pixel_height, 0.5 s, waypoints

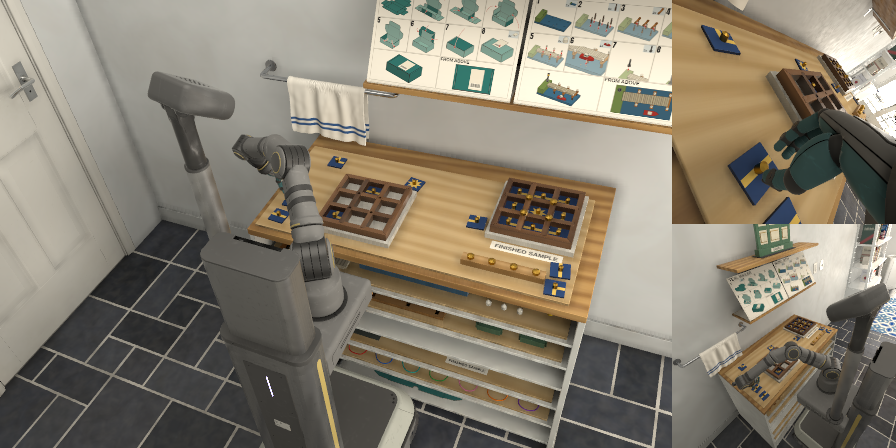R -285 1283 1543, 1 100 0, 100 -1 -6, 24, tips 12 21 105, 18 58 106, 3 58 105. Base. Camera 1341, -7 68 73, 99 11 0

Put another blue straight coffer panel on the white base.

R291195034499500501488t500506500i500494500m500495500 B500500500
